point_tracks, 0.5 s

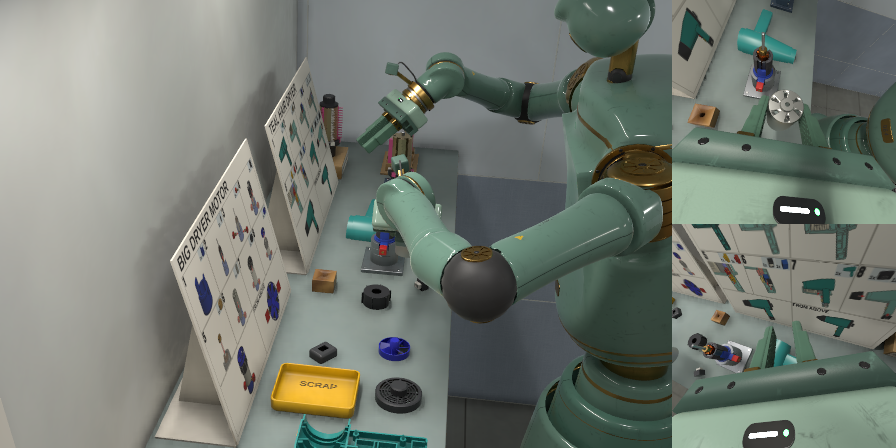R 62 -164 1787, -76 65 3, -35 -44 83, 24. L 128 12 1552, 10 23 97, 99 9 -12, 41. Base. Camera 851, 3 -89 -46
0: (410.7, 103.1, 1.783)
1: (369.9, 146.0, 1.768)
2: (361.7, 138.0, 1.805)
10: (405.9, 213.8, 1.436)
11: (424.8, 231.6, 1.549)
12: (390.1, 228.3, 1.556)
base: (0.000, 0.000, 0.000)

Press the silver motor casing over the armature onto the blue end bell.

0: (410.8, 103.1, 1.783)
1: (370.0, 145.9, 1.768)
2: (361.7, 138.0, 1.805)
10: (388.9, 158.5, 1.490)
11: (405.3, 179.1, 1.604)
12: (377.3, 176.5, 1.610)
